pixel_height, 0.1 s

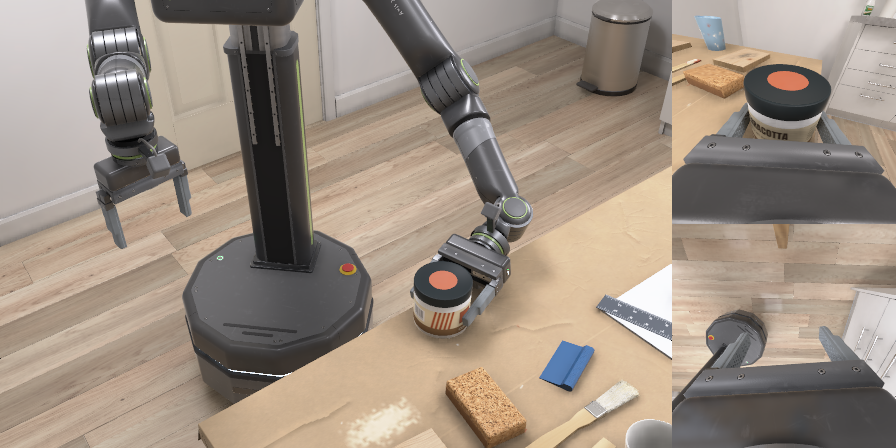R -304 653 873, 0 100 0, -76 0 -66, 100. L 132 826 858, -63 24 -74, -76 0 65, 89. Camera 860, -3 61 79, 100 5 0

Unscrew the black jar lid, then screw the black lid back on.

R152222208 L441302035500500500521
